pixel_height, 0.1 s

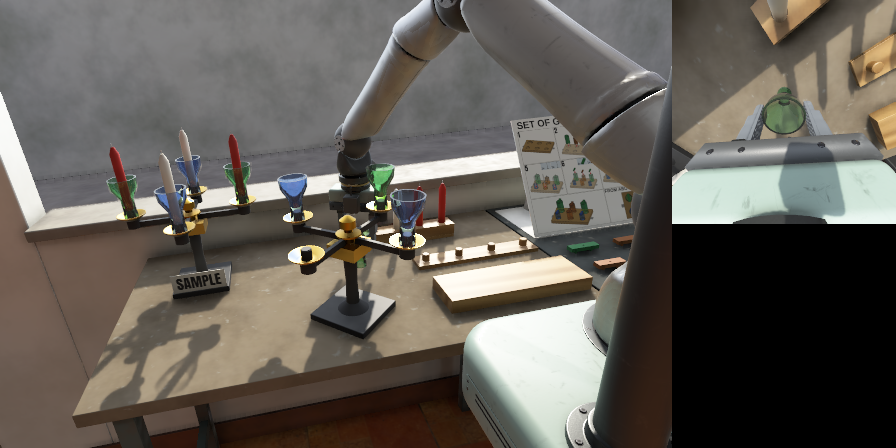R 20 416 875, 0 100 0, 94 0 -33, 55. Base. Camera 488, -3 40 92, 100 7 0

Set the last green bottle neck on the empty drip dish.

R357230088500500500496 B500500500
